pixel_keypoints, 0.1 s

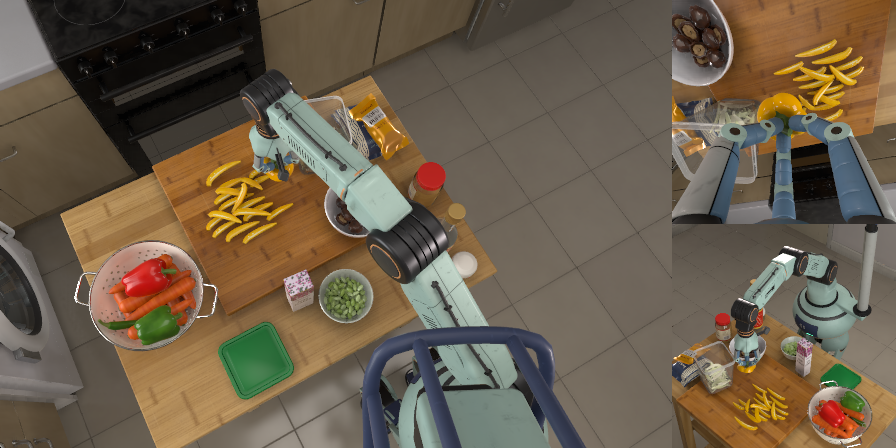R -130 -137 1188, -5 33 94, -97 -26 4, 8, tips 0 -9 145, 13 8 146, -11 6 146. Camera 1294, 4 -33 -94

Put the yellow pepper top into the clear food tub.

R444342477452386480443383480t500502499i491498496m508498496
